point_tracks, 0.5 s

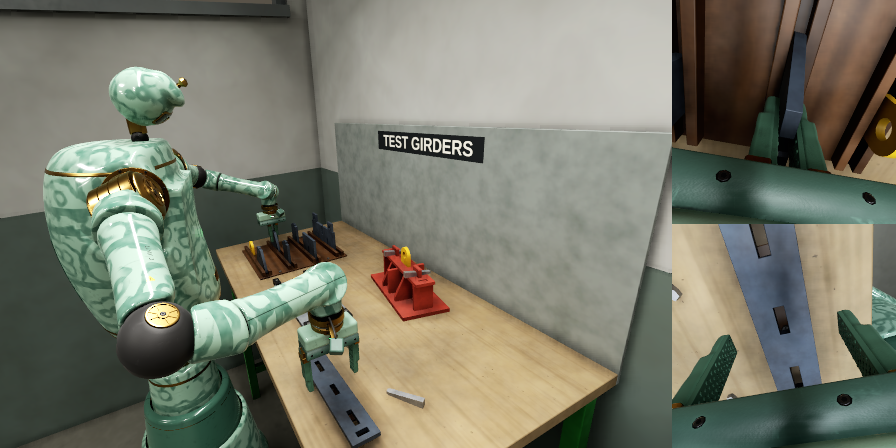R -8 308 719, 8 94 33, -90 21 -39, 90. L -266 63 1514, 8 94 32, -90 21 -39, 10. Base. Camera 1440, -8 -94 -32
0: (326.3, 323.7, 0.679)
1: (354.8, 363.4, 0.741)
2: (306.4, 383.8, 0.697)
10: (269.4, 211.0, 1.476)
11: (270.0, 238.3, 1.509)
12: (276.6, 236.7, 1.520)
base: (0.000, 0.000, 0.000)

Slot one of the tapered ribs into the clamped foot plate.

0: (326.4, 323.8, 0.679)
1: (354.8, 363.4, 0.741)
2: (306.5, 383.8, 0.697)
10: (268.0, 200.6, 1.460)
11: (269.7, 228.2, 1.494)
12: (274.3, 227.2, 1.502)
